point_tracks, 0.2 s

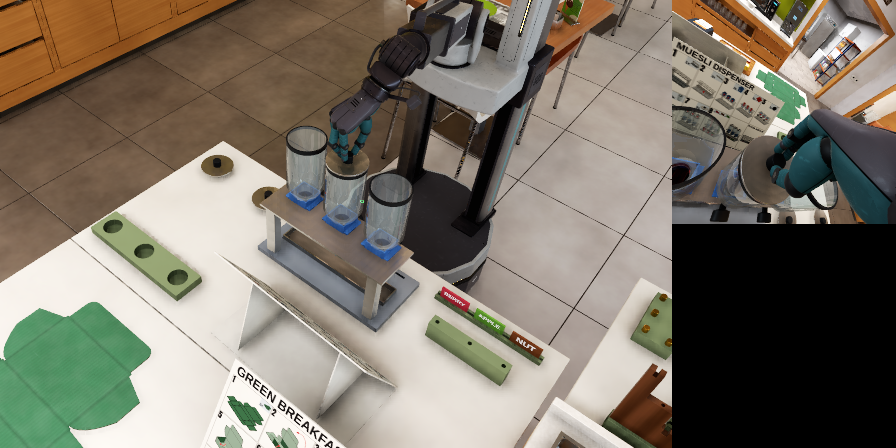R 27 -158 1363, -9 69 71, -85 32 -42, 15, tips 15 31 122, 23 61 123, 6 61 123, -8 29 64, -17 31 56. Base. Camera 2067, 6 -68 -73
0: (353.1, 105.7, 1.277)
1: (354.0, 148.9, 1.370)
2: (340.4, 153.3, 1.355)
3: (0.015, 0.031, 0.122)
4: (0.023, 0.061, 0.123)
5: (0.006, 0.061, 0.123)
6: (-0.008, 0.029, 0.064)
7: (-0.017, 0.031, 0.056)
base: (0.000, 0.000, 0.000)

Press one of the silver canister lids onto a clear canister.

0: (353.1, 106.1, 1.278)
1: (354.8, 149.0, 1.372)
2: (339.8, 154.0, 1.355)
3: (0.015, 0.028, 0.122)
4: (0.024, 0.064, 0.123)
5: (0.006, 0.062, 0.123)
6: (-0.007, 0.029, 0.064)
7: (-0.017, 0.031, 0.055)
